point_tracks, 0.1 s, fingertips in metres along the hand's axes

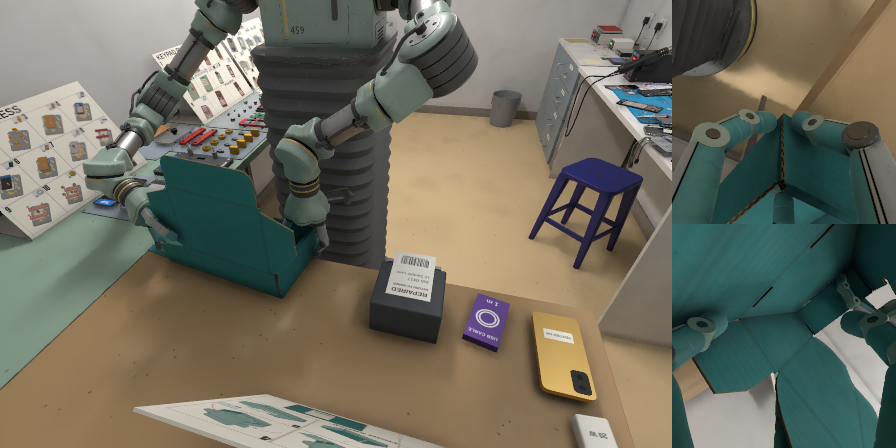R -330 27 795, 80 59 -8, 48 -73 -48, 103, tips 0 -59 146, 52 30 147, -52 30 146. L -55 51 815, 4 79 61, 69 42 -60, 34, tips 0 16 147, 14 -8 147, -36 -21 147. Base. Camera 555, -4 -79 -61
0: (143.7, 203.6, 0.805)
1: (177.5, 254.6, 0.825)
2: (193.3, 214.6, 0.765)
3 thumb: (0.000, -0.059, 0.146)
4 index: (0.052, 0.030, 0.147)
5 middle: (-0.052, 0.030, 0.146)
10: (305.5, 201.6, 0.742)
11: (318.3, 251.2, 0.799)
12: (302.9, 240.4, 0.831)
13 thumb: (0.000, 0.016, 0.147)
14 index: (0.014, -0.008, 0.147)
15 middle: (-0.036, -0.021, 0.147)
base: (0.000, 0.000, 0.000)

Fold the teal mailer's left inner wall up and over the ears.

0: (144.0, 204.7, 0.807)
1: (177.1, 257.0, 0.830)
2: (194.2, 214.2, 0.765)
3 thumb: (0.000, -0.074, 0.144)
5 middle: (-0.053, 0.030, 0.146)
10: (305.5, 201.9, 0.742)
11: (318.0, 251.1, 0.800)
12: (303.4, 240.9, 0.830)
13 thumb: (0.000, 0.019, 0.147)
14 index: (0.009, -0.005, 0.147)
15 middle: (-0.036, -0.020, 0.147)
